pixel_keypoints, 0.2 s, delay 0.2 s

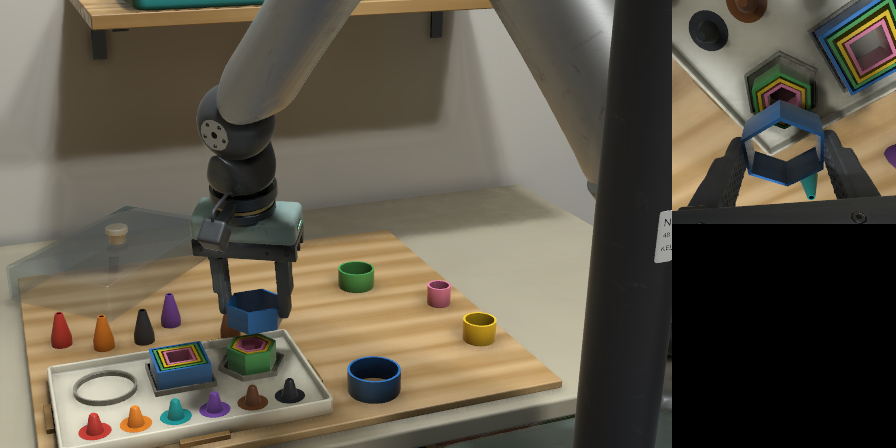R -89 87 1065, 4 85 53, -99 -6 16, 56. Base. Camera 537, 0 -94 -35

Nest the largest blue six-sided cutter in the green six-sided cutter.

R404497486446639487383632487
